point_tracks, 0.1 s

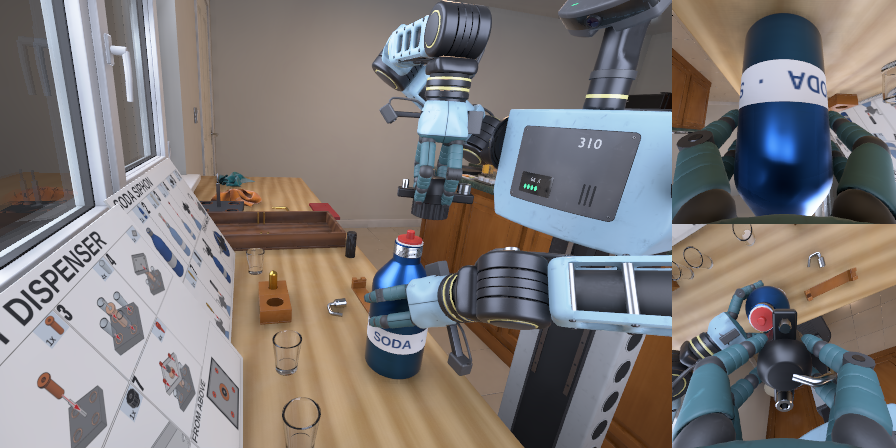R 147 -47 525, -6 95 31, 15 -30 94, 32, tips 20 -23 129, 19 25 131, -19 26 131, -19 -25 130. L 105 130 545, -33 28 90, -93 4 -36, 84, tips 18 50 132, 19 -51 132, -19 -51 132, -19 51 132. Base. Camera 1253, 7 -95 -31
0: (443.2, 110.1, 0.488)
1: (432.9, 196.0, 0.500)
2: (428.8, 188.7, 0.549)
3: (0.020, -0.023, 0.129)
4: (0.019, 0.025, 0.131)
5: (-0.019, 0.026, 0.131)
6: (-0.019, -0.025, 0.130)
10: (448.4, 298.0, 0.437)
11: (371.9, 308.8, 0.526)
12: (428.4, 300.5, 0.563)
13: (0.018, 0.050, 0.132)
14: (0.019, -0.051, 0.132)
15: (-0.019, -0.051, 0.132)
16: (-0.019, 0.051, 0.132)
base: (0.000, 0.000, 0.000)

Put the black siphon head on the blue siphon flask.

0: (428.5, 111.2, 0.464)
1: (417.5, 200.1, 0.483)
2: (415.5, 194.4, 0.519)
3: (0.019, 0.013, 0.109)
4: (0.019, -0.028, 0.090)
5: (-0.019, -0.028, 0.089)
6: (-0.019, 0.028, 0.089)
10: (447.7, 300.4, 0.436)
11: (375.6, 310.3, 0.528)
12: (424.1, 302.7, 0.560)
13: (0.018, 0.004, 0.123)
14: (0.019, 0.016, 0.109)
15: (-0.019, 0.019, 0.107)
16: (-0.019, -0.016, 0.109)
